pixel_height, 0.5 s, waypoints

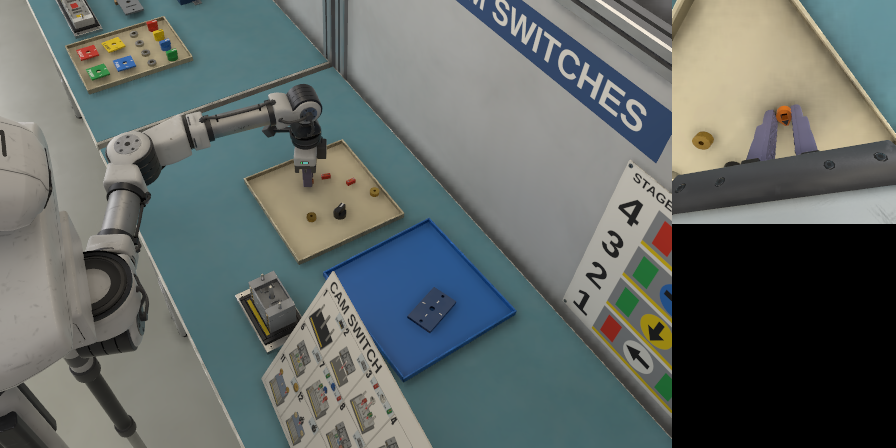R -70 1130 1069, 0 100 0, 3 0 100, 18. Base. Camera 1153, 0 77 63, 100 0 0

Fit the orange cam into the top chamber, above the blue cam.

R307171042500500500495
